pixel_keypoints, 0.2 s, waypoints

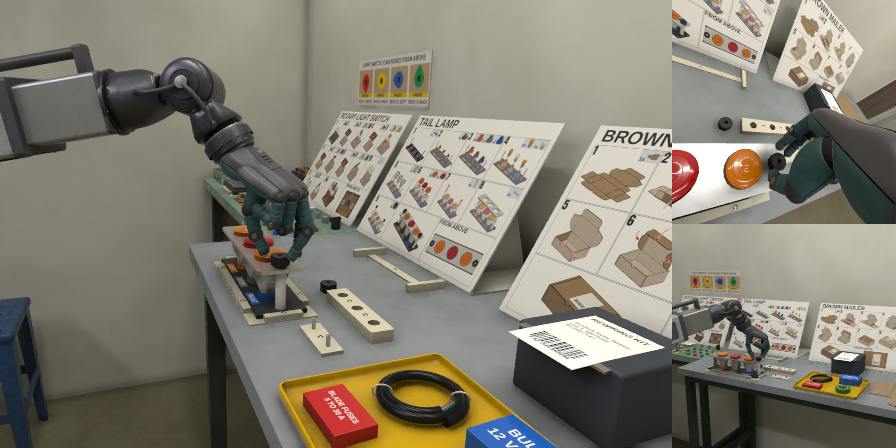R -76 31 673, -4 97 23, 97 9 -24, 28, tips 15 26 122, 24 70 124, 6 70 123, -8 29 67, -17 31 59. Base. Camera 282, 3 -97 -23

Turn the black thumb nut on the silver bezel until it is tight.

R443401498424536482462534515t500500500i500500500m500499500r499501506l499501507
